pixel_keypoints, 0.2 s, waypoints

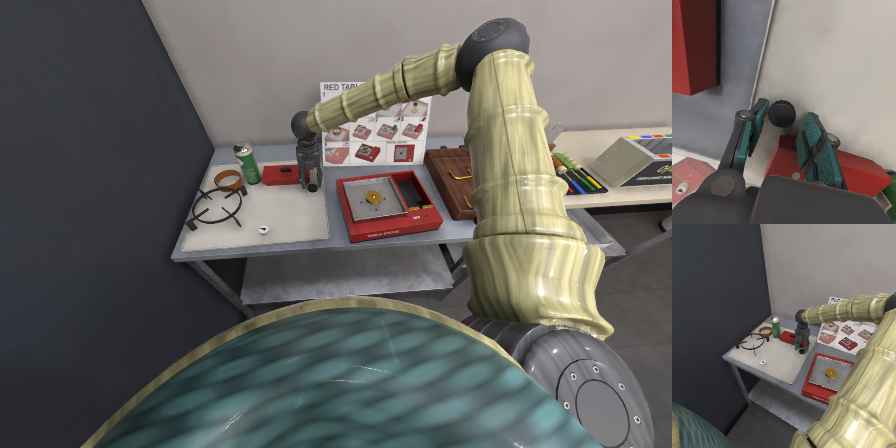R -99 -171 892, 0 60 80, -99 11 -8, 50. Head -17 53. Camera 654, 0 -61 -80

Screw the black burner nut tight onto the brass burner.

R471402515483438513466440514
